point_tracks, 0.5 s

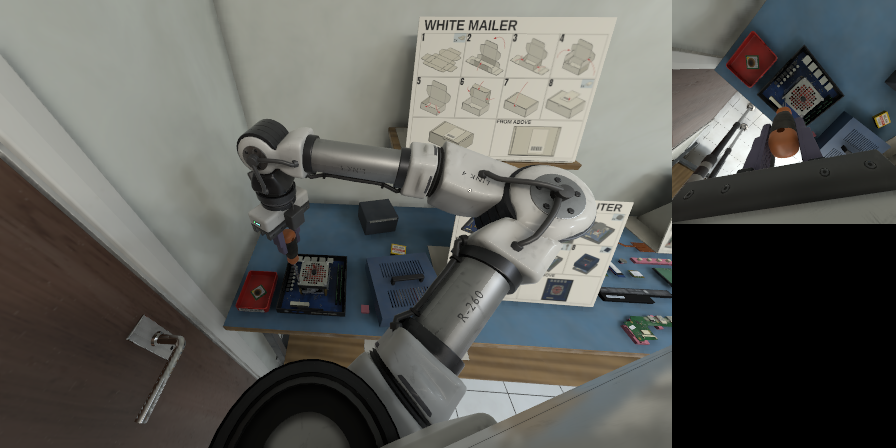R -104 41 498, 1 70 71, 57 -59 58, 31. Base. Head -16 45. Camera 621, 0 -71 -71
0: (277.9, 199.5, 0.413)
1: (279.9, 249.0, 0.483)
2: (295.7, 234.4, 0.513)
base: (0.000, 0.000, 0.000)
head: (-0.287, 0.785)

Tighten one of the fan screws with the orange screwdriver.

0: (279.2, 200.1, 0.415)
1: (280.4, 240.5, 0.503)
2: (298.0, 243.4, 0.496)
head: (-0.285, 0.785)
